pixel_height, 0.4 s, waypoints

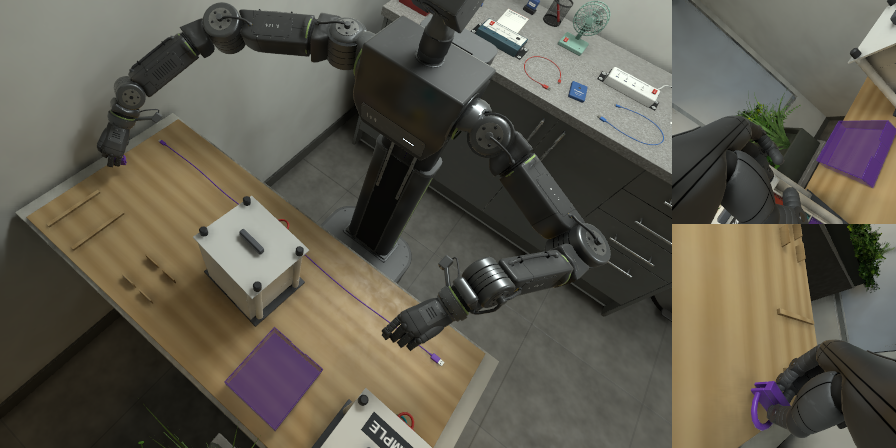R -486 950 723, -41 91 9, -5 7 -100, 5, tips 12 31 104, 19 49 105, 6 50 105, -8 36 47, -18 35 42. L 220 759 211, -28 94 -22, 86 34 37, 15, tips 14 -19 90, 14 -59 92, 6 -36 62, -8 -34 55, -18 -32 50. Base. Camera 1010, 12 85 51, 99 -14 0

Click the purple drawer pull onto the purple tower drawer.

R118157109489509502495t501512495i499492497m499493497r500500500l501499501 L394334251499500500501t500500500i500499500m500500500r500500499l500500500 B500500500
